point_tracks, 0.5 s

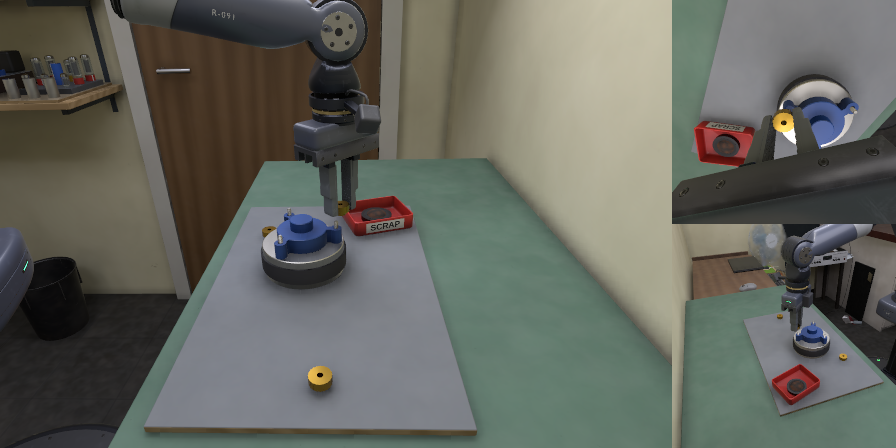R 6 -30 597, 4 89 46, -75 33 -57, 23. Camera 365, -3 -89 -46
0: (336.1, 117.4, 0.541)
1: (350.2, 197.6, 0.609)
2: (327.4, 206.9, 0.584)

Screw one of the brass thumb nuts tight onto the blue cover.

0: (331.5, 122.9, 0.546)
1: (341.7, 202.7, 0.612)
2: (327.5, 210.4, 0.590)
